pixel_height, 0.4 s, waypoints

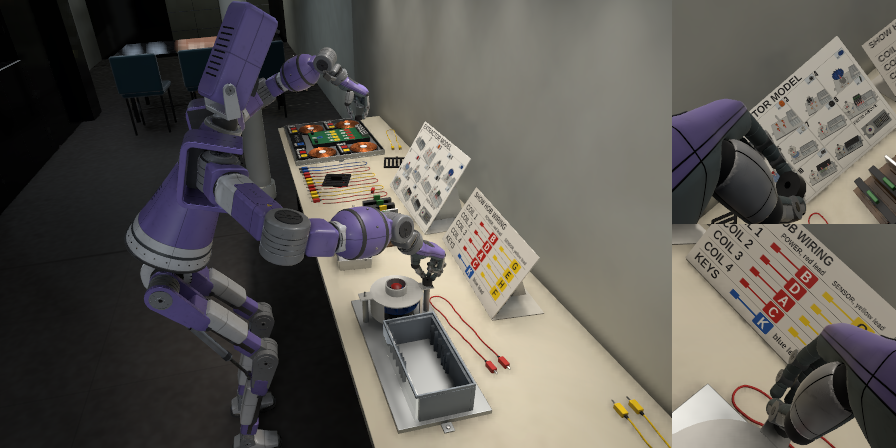R 193 767 1042, 0 100 2, 91 -1 42, 4, tips 22 45 120, 24 63 125, 7 64 124, -10 41 61. L 50 515 1675, 1 100 0, -100 1 -3, 12, tips 17 -27 124, 16 -63 126, 7 -45 63, -10 -43 56. Base. Camera 883, -3 49 87, 100 6 0

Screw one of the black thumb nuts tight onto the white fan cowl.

R425277114499500500538t493473505i500510501m500509501r500499505 L358115368500500500488t502483495i502516495r500500500 B500500500
